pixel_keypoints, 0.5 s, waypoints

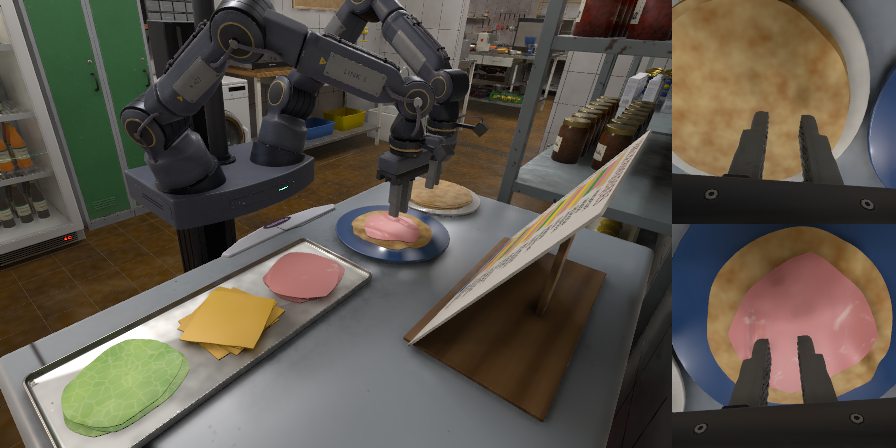R 130 -32 793, -4 88 48, -71 31 -63, 20. L 237 -104 934, -4 88 47, -58 37 -73, 23. Base. Camera 402, 4 -88 -48

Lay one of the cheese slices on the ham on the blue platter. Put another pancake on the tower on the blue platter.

R496423320500510345487527323 L603363500 B500500500
